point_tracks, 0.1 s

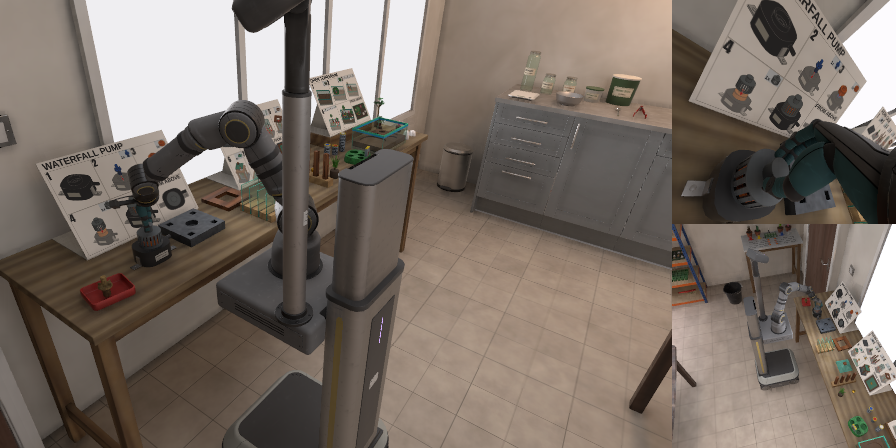R -548 2 1267, -6 86 50, -40 -48 78, 27, tips 13 18 105, 18 57 106, 3 58 106. Base. Camera 770, 6 -87 -49
0: (138.7, 186.0, 1.207)
1: (146.2, 227.5, 1.249)
2: (145.1, 219.7, 1.286)
3: (0.013, 0.018, 0.105)
4: (0.018, 0.057, 0.106)
5: (0.003, 0.058, 0.106)
base: (0.000, 0.000, 0.000)

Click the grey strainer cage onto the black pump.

0: (137.9, 178.7, 1.196)
1: (145.6, 223.2, 1.226)
2: (144.0, 211.1, 1.285)
3: (0.013, 0.003, 0.105)
4: (0.018, 0.074, 0.106)
5: (0.004, 0.074, 0.106)
